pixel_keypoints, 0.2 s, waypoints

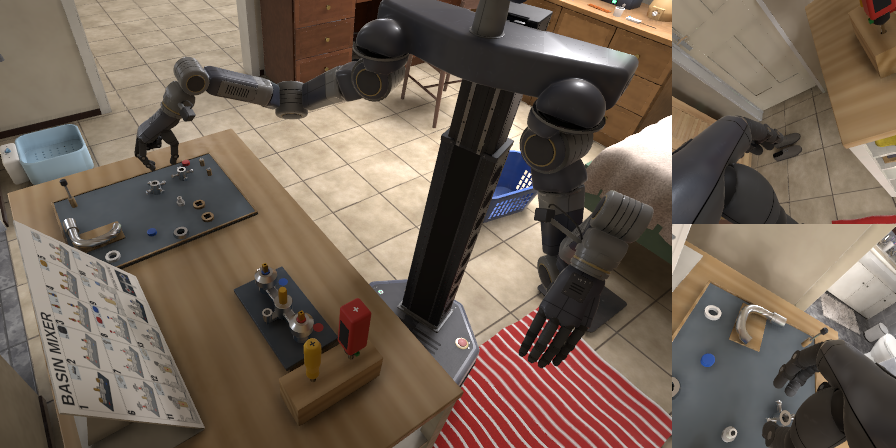R -442 -158 1138, -3 72 69, -94 22 -27, 35, tips 15 22 124, 24 72 125, 6 72 125, -10 40 66, -21 39 60. L 363 189 799, -4 72 69, 62 -52 58, 96, tips 15 12 123, 21 -106 124, 4 -106 125, -13 -107 122, -28 -104 102. Base. Camera 1693, 4 -72 -70

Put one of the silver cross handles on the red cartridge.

R304336528330395525304399527t500500500i500500500m500500500r500500500l500500500 L728594500 B500500500
